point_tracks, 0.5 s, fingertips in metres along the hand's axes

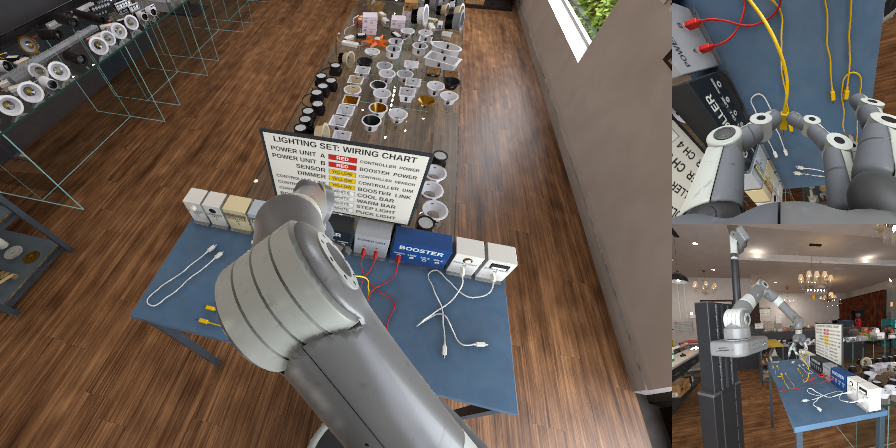R -59 104 878, -2 54 84, -52 71 -47, 5, tips 0 -15 175, 30 94 176, 0 13 177, -30 96 176. Base. Head 48 54. Camera 968, 0 -59 -81
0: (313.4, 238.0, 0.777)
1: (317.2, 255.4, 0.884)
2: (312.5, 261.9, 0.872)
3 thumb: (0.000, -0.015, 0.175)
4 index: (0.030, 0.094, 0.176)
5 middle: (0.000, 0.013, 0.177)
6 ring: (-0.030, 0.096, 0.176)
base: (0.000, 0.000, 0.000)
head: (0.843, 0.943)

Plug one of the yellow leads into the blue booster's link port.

0: (364.0, 239.3, 0.736)
1: (362.5, 258.4, 0.841)
2: (357.8, 263.1, 0.833)
3 thumb: (0.000, 0.006, 0.164)
5 middle: (0.000, -0.019, 0.159)
